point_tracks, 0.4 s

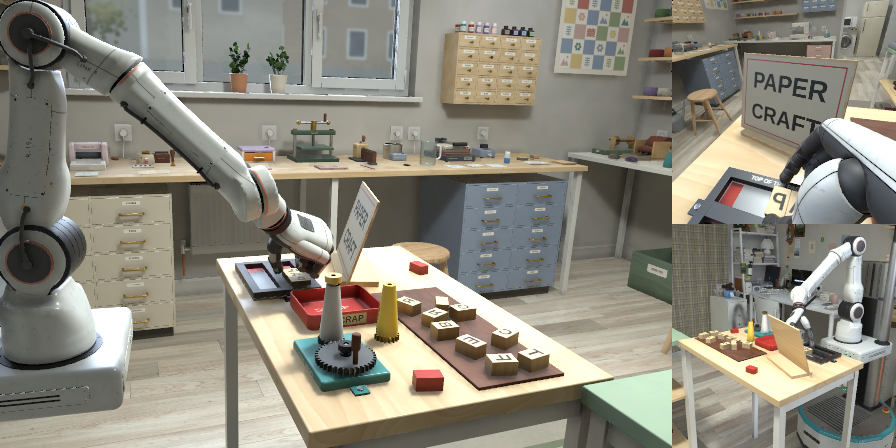R -91 89 1264, -25 64 73, 93 -4 36, 27, tips 21 33 176, 21 100 177, 9 63 97, -14 58 87, -31 57 78. Camera 435, 3 -97 -24
0: (304.8, 229.2, 1.177)
1: (282.7, 264.9, 1.255)
2: (303.5, 263.5, 1.272)
3: (0.021, 0.033, 0.176)
4: (0.021, 0.100, 0.177)
5: (0.009, 0.063, 0.097)
6: (-0.014, 0.058, 0.087)
7: (-0.031, 0.057, 0.078)

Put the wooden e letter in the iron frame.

0: (311.4, 205.6, 1.148)
1: (289.0, 244.9, 1.226)
2: (314.1, 244.1, 1.242)
3: (0.021, 0.027, 0.176)
4: (0.021, 0.104, 0.177)
5: (0.009, 0.063, 0.102)
6: (-0.014, 0.058, 0.091)
7: (-0.031, 0.056, 0.082)
